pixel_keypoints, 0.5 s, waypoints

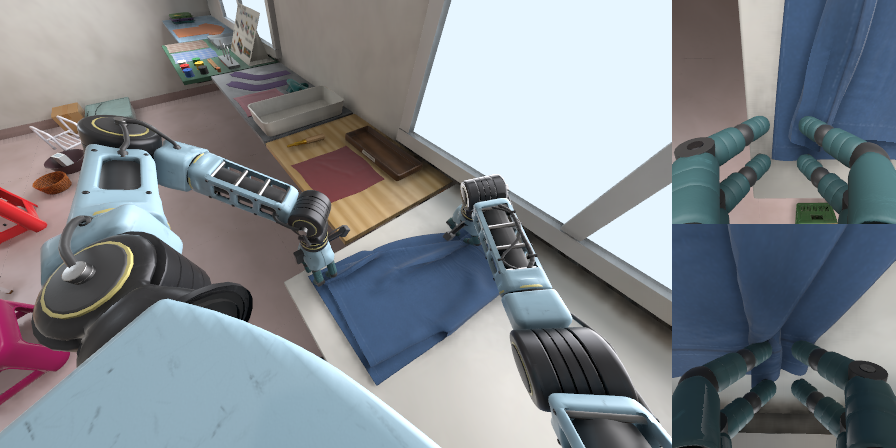R 379 23 651, 35 40 85, -55 -65 53, 15, tips 18 -17 130, 19 14 130, -19 14 129, -19 -15 129. L -46 121 581, 1 63 78, 55 64 -53, 23, tips 18 19 131, 19 -19 131, -19 -19 131, -19 19 131. Base. Head 35 52. Camera 559, 0 -61 -79

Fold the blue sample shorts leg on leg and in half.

R630478518626509524614493525t501496501i500505501m500505501r500495501 L469515533478563532469544529t500500500i500499500m500499500r500500500 B500500500
